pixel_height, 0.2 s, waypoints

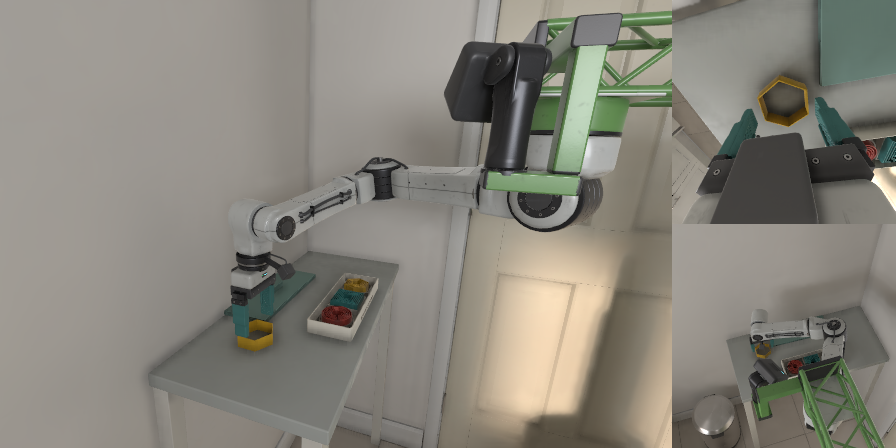R -161 383 634, 0 100 0, 34 0 94, 84. Camera 434, 1 25 97, 100 -4 0

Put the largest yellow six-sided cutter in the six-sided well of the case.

R254318052501500500501
